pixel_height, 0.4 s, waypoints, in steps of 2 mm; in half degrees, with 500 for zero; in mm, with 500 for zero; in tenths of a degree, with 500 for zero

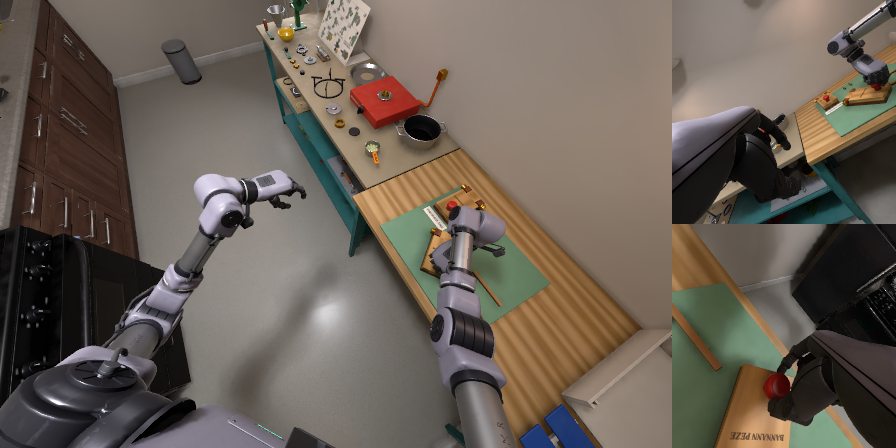R 373 769 218, 15 97 21, -71 25 -66, 20, tips 15 22 125, 23 71 126, 5 44 74, -11 40 66, -27 38 60. L -125 573 357, 29 94 18, -79 34 -51, 24, tips 15 -20 125, 23 -73 125, 5 -44 74, -11 -40 66, -27 -38 59. Base. Camera 1720, 0 90 43, 100 0 0

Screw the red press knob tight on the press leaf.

R442262475500560499483t501514496i499485496m500500495r500500495l500500496 L293199573500500500501t500500499i500500500m500500499r500500500l500499500 B500500500
